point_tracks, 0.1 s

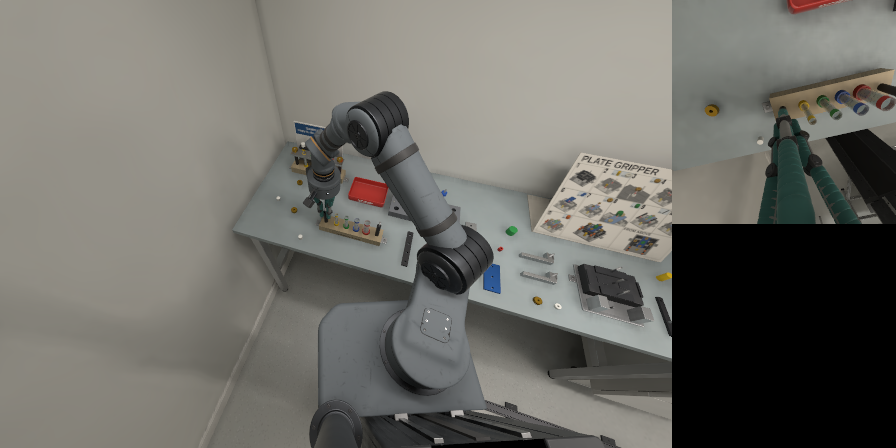R -37 -39 905, 0 54 84, 98 -18 12, 14. Camera 826, 0 -54 -84
0: (323.7, 190.5, 0.804)
1: (320.2, 213.0, 0.903)
2: (329.4, 211.3, 0.907)

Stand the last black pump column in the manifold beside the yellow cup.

0: (323.7, 190.7, 0.805)
1: (318.2, 213.5, 0.903)
2: (331.4, 211.2, 0.909)
